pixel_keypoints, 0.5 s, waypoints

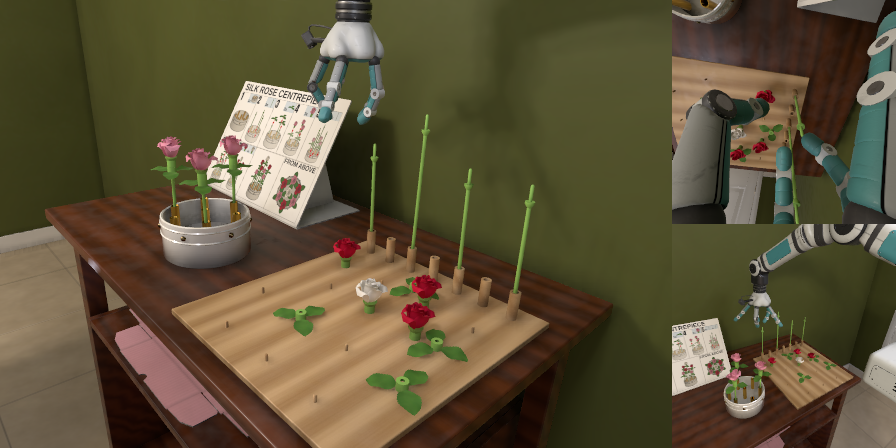R 24 -192 871, -3 93 37, 100 5 -4, 46, tips 0 -38 147, 111 -36 131, 16 23 147, -16 22 147, -111 -36 131. Base. Camera 418, 3 -93 -37

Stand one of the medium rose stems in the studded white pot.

R543250509525356509553358508t500511500i502499498m498496500r502497500l499499498 B500500500
